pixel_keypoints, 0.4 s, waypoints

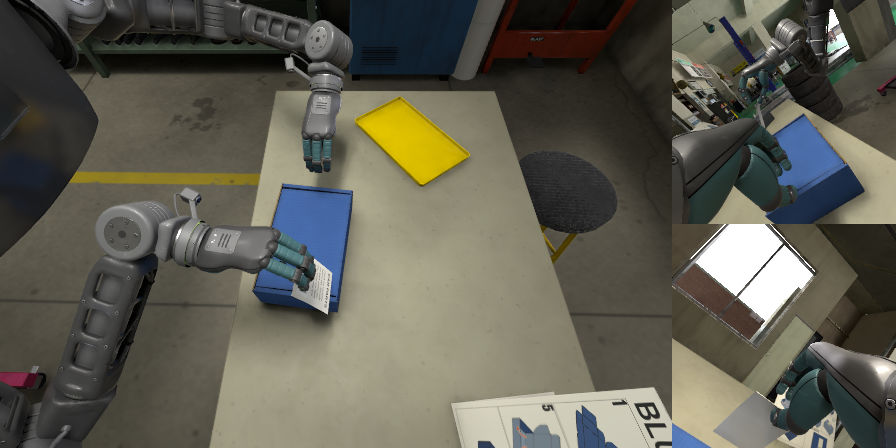R -56 69 474, 64 51 58, 75 -23 -62, 20, tips 15 29 124, 21 64 126, 4 64 125, -12 65 122. L -44 -134 679, -1 70 71, 12 -70 70, 20, tips 15 -29 124, 21 -64 125, 4 -65 126, -12 -65 122. Base. Camera 667, -2 -50 -87

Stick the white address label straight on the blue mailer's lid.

R413438608462507584477500594t499500501i500500500m500499500r500500500 L477326500480399497477413503t500500500i500500500r500500500 B500500500
